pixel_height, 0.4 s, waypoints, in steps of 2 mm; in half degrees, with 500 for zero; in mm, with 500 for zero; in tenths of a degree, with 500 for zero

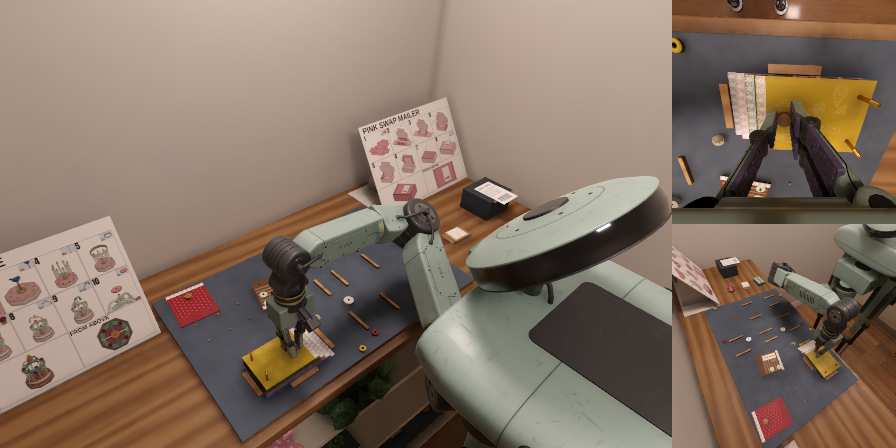R -88 801 640, 0 100 0, -76 0 -66, 15. Base. Camera 1685, 0 60 80, 100 -1 0

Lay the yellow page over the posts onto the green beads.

R293343441500500500510 B500500500
